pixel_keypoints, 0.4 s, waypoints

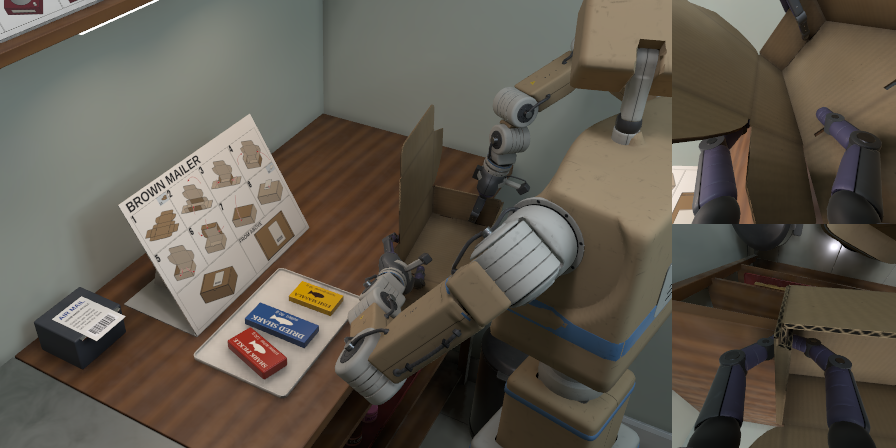R 329 -23 1803, -19 68 71, -39 61 -69, 3, tips 0 -7 144, 0 12 143. L 154 64 1644, 29 -33 90, 60 80 10, 65, tips 0 47 147, 0 -35 146. Base. Camera 1058, 0 -81 -58

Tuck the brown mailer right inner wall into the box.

R651437495637484497635490501t500525484i500473485 L559581503584580504556520502t500523497i500501500 B500500500
